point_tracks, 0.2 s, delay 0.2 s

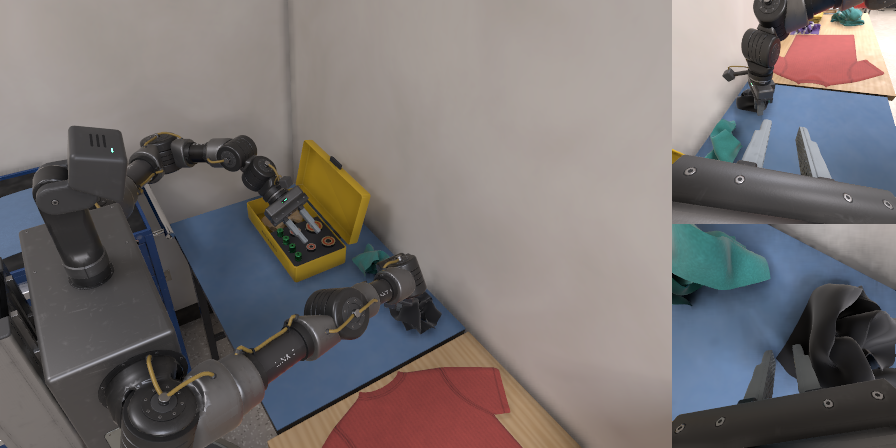R 160 226 1371, 7 54 84, 95 22 -22, 24. L -68 26 1279, 65 76 -5, -74 61 -29, 33. Base. Camera 1072, 3 -76 -65
0: (393.1, 285.3, 1.270)
1: (384.3, 301.7, 1.375)
2: (399.6, 305.6, 1.366)
10: (279.5, 198.2, 1.285)
11: (301.2, 239.2, 1.271)
12: (316.4, 226.8, 1.286)
base: (0.000, 0.000, 0.000)

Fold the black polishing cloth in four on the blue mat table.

0: (395.6, 286.5, 1.270)
1: (388.1, 303.1, 1.375)
2: (399.6, 306.1, 1.368)
10: (279.6, 198.3, 1.285)
11: (301.3, 239.2, 1.272)
12: (316.5, 226.8, 1.287)
